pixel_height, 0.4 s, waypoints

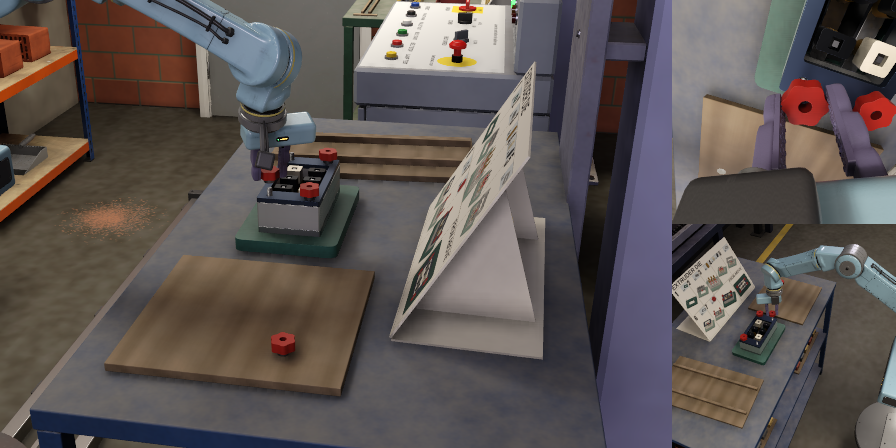R -113 492 1228, -9 97 24, 94 0 33, 29. Base. Camera 615, 0 43 90, 100 0 0

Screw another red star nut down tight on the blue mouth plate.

R260179108502500500472 B500500500
